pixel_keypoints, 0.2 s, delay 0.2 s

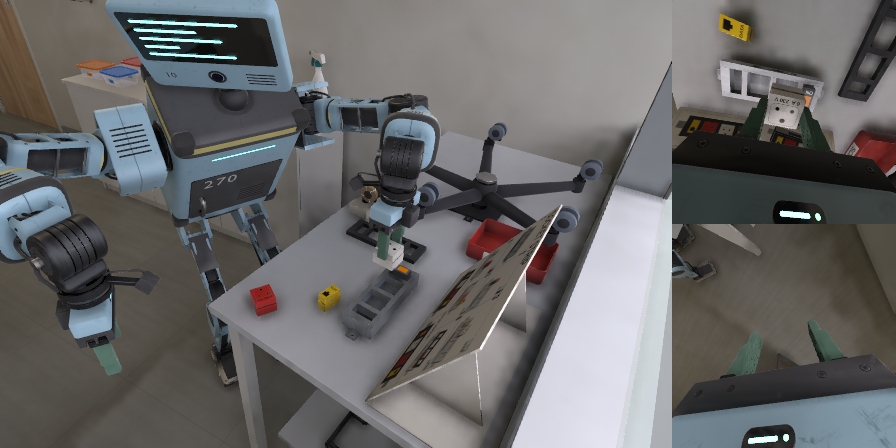R -361 201 675, -3 82 57, 40 53 -75, 65. L 112 48 873, -3 81 59, 62 -44 65, 44. Base. Camera 681, 2 -82 -58

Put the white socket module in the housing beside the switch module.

R254604500 L562492534561550526549569534
